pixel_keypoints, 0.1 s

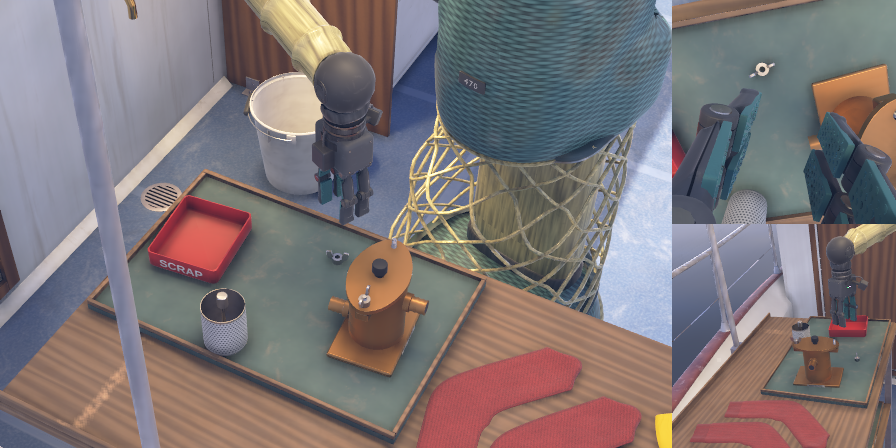R 12 -39 1759, 0 70 71, 58 58 -57, 45. Camera 2259, 1 -70 -71

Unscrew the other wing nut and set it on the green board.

R513382465506449469519492464
